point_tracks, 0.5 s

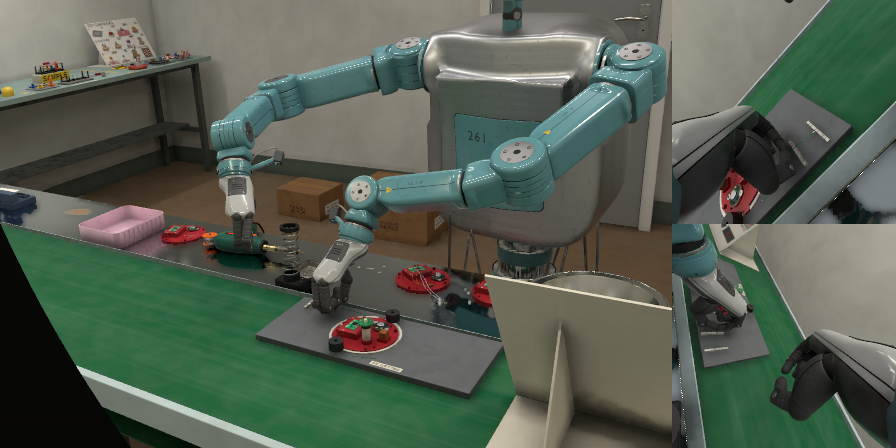R -165 47 1297, 6 93 35, 6 35 -93, 1, tips 18 36 107, 18 59 108, 7 44 74. L -5 163 1276, 6 93 35, 62 -31 72, 0, tips 17 -40 106, 19 -51 108, 6 -44 73. Base. Camera 624, -6 -93 -36
0: (240.3, 187.5, 1.254)
1: (247.5, 246.2, 1.306)
2: (246.8, 250.4, 1.287)
3: (0.018, 0.036, 0.107)
4: (0.018, 0.059, 0.108)
5: (0.007, 0.044, 0.074)
10: (328.2, 251.9, 1.233)
11: (335.7, 309.4, 1.283)
12: (329.0, 313.8, 1.268)
13: (0.017, -0.040, 0.106)
14: (0.019, -0.051, 0.108)
15: (0.006, -0.044, 0.073)
base: (0.000, 0.000, 0.000)

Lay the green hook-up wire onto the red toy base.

0: (240.3, 187.5, 1.254)
1: (247.5, 246.3, 1.306)
2: (246.8, 250.4, 1.287)
4: (0.018, 0.058, 0.108)
10: (336.3, 235.0, 1.228)
11: (337.4, 296.9, 1.266)
12: (329.8, 299.6, 1.252)
13: (0.018, -0.044, 0.105)
14: (0.019, -0.047, 0.105)
15: (0.006, -0.044, 0.067)
